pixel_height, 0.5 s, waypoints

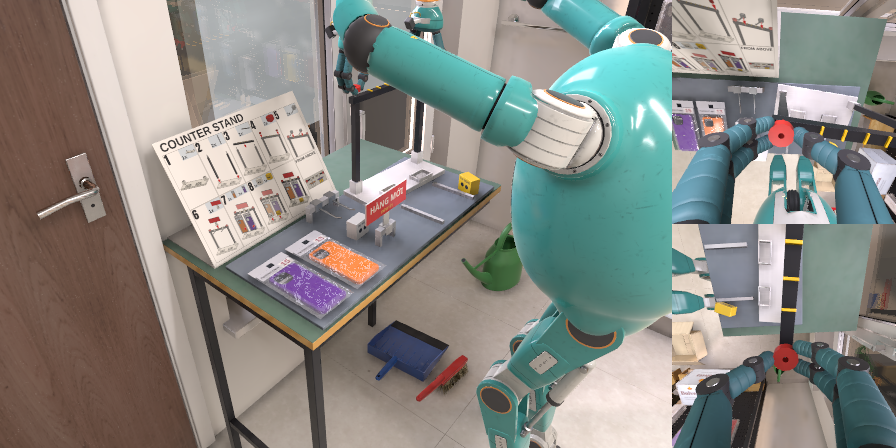R 221 403 1355, 0 100 -1, -75 0 66, 18, tips 0 -18 145, 12 18 146, -12 17 146. L 35 399 1189, 0 100 1, 66 -1 75, 18, tips 0 17 145, 12 -18 146, -12 -17 146. Base. Camera 713, -2 55 83, 100 3 0

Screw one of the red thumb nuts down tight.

R423064310500500500485t500510496i500490497m500496498 L355087309500500500485t500492497i500508498m500507498 B500500500
